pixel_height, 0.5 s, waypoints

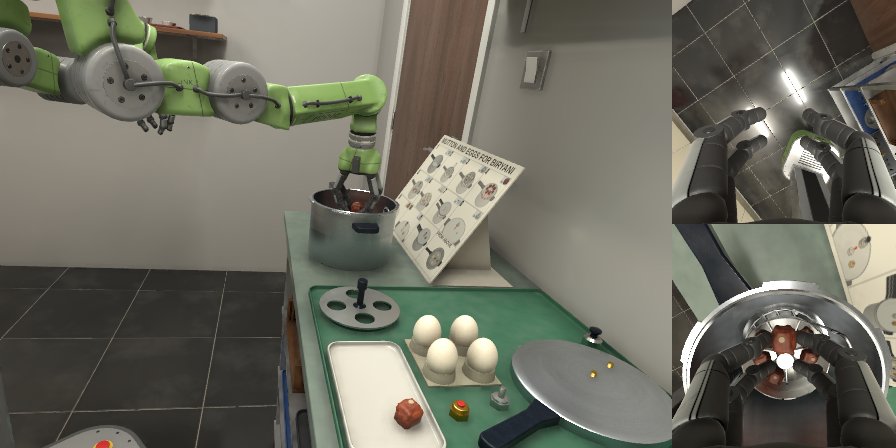R 77 298 987, 4 99 14, 97 0 -25, 25, tips 18 -20 147, 18 21 147, -18 18 147, -18 -18 146. L -518 216 1345, 8 98 19, 91 0 -41, 40, tips 18 28 147, 18 -28 146, -18 -28 146, -18 28 146. Base. Camera 409, 3 33 94, 99 -10 0

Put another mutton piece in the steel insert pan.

R354213093501500499485t500502500i500496499m500500500 L156126193500500500501t500500500i500500500m500500500r500500500 B500500500
